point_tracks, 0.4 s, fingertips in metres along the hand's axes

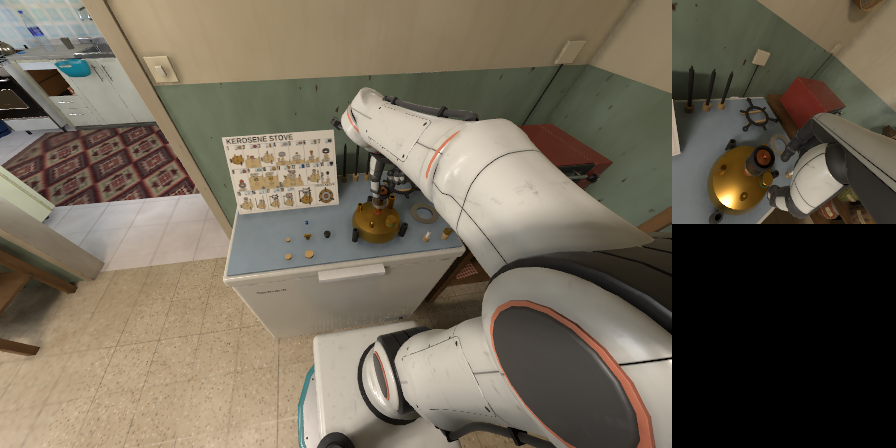R 150 -110 683, 0 64 76, 76 -49 41, 28, tips 21 32 177, 21 101 178, 9 61 104, -14 57 91, -31 56 81. Base. Head -8 50. Camera 708, 0 -64 -77
0: (391.9, 152.0, 0.591)
1: (379.0, 190.3, 0.673)
2: (389.5, 183.7, 0.693)
3 thumb: (0.021, 0.032, 0.177)
4 index: (0.021, 0.101, 0.178)
5 middle: (0.009, 0.061, 0.104)
6 ring: (-0.014, 0.057, 0.091)
7 little: (-0.031, 0.056, 0.081)
base: (0.000, 0.000, 0.000)
head: (-0.141, 0.872)

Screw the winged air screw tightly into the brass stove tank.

0: (369.7, 147.5, 0.580)
1: (359.8, 187.4, 0.660)
2: (370.2, 180.2, 0.682)
3 thumb: (0.020, 0.032, 0.176)
5 middle: (0.009, 0.062, 0.105)
6 ring: (-0.014, 0.057, 0.094)
7 little: (-0.030, 0.056, 0.084)
